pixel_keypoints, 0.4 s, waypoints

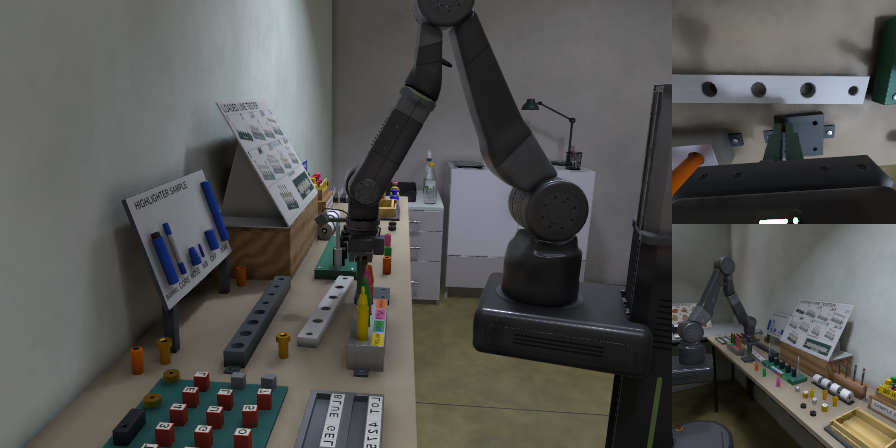R 55 134 1186, 0 97 24, 12 -23 96, 4. Base. Camera 437, 0 -97 -23

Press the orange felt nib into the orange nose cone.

R526483492524568495525564490 B500501500
